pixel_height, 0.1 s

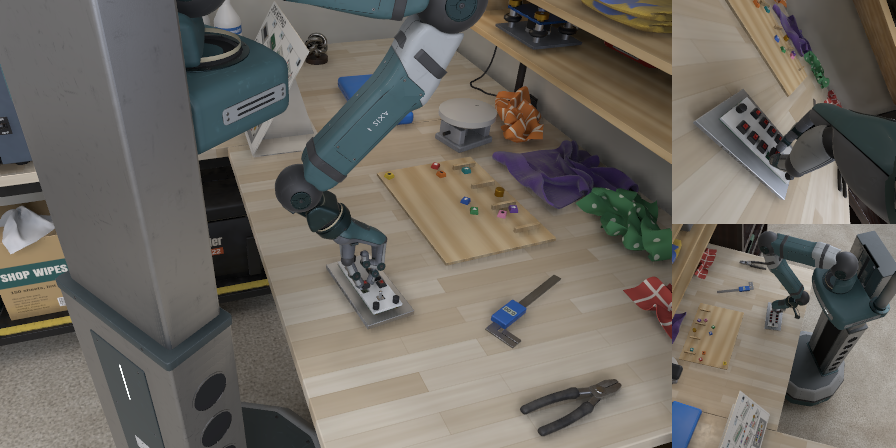R 64 713 802, 8 98 -20, 92 1 40, 1, tips 15 36 124, 16 57 125, 7 45 63. Base. Camera 761, 1 59 81, 100 -2 0

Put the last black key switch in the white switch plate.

R364279047500501500499t501510497i501491497m500500500 B500500500
